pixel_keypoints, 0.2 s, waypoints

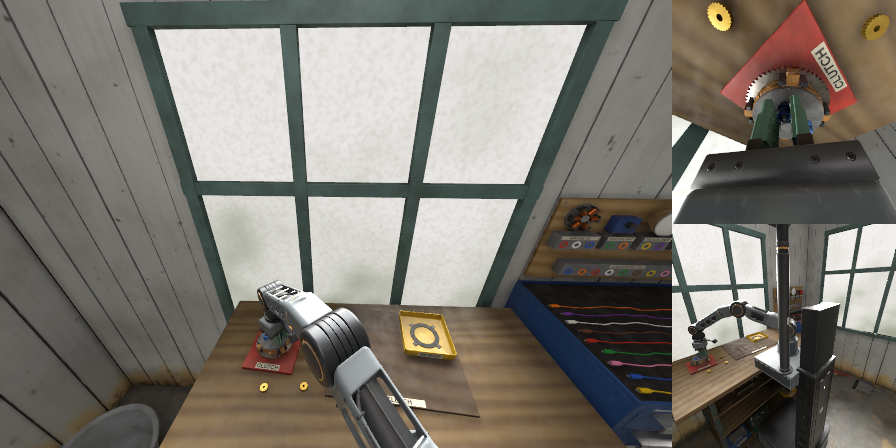R -191 379 761, 0 88 47, -60 37 -71, 17. Base. Camera 771, 0 -89 -46

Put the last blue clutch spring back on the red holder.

R439630504446663500440671509 B500500500
